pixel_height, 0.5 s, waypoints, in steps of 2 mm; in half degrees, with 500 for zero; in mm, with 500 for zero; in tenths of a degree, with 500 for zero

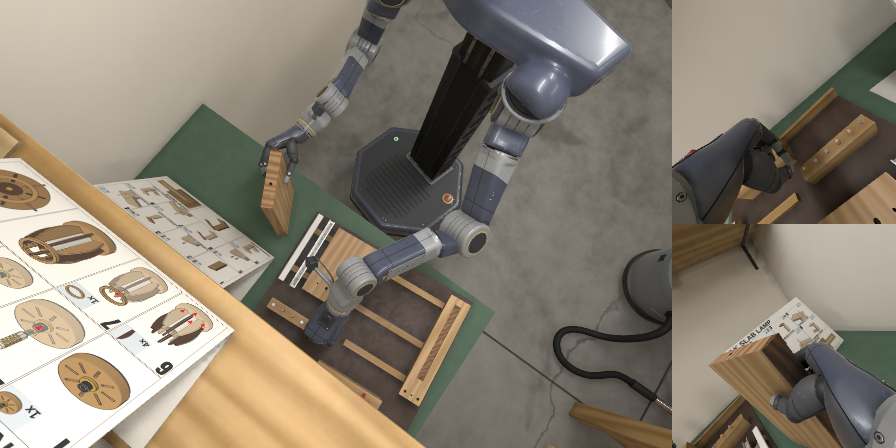R -149 1035 374, -12 33 -94, -99 -7 10, 22, tips 15 26 124, 21 63 126, 4 63 125, -14 62 123, -28 61 109. L -41 1103 7, 0 100 -10, 62 8 78, 0, tips 16 -39 122, 17 -53 122, 6 -44 73, -10 -40 65, -22 -39 58. Base. Camera 2103, 0 97 24, 100 0 0

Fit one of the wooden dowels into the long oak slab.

R276177534500500500485t501537484i499478491m501489495r501495498l500498499 L320334475511506499508t499509502i499489502m500500501r500500501l500500502 B500500500
